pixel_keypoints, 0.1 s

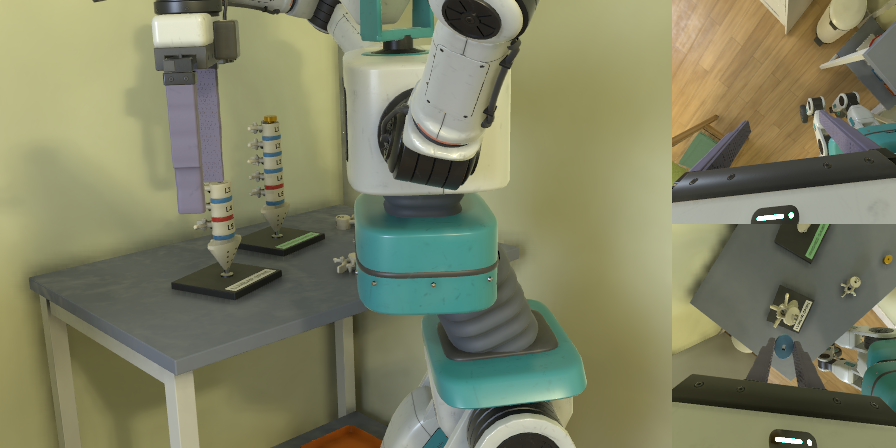R -243 -165 1551, 2 97 25, 96 5 -28, 34. L -133 -40 872, 4 97 26, 0 -26 97, 128. Base. Camera 1287, -4 -97 -26

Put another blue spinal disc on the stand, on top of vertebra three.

R372248516371348514381348518 L357258501376418500355465500 B500500500
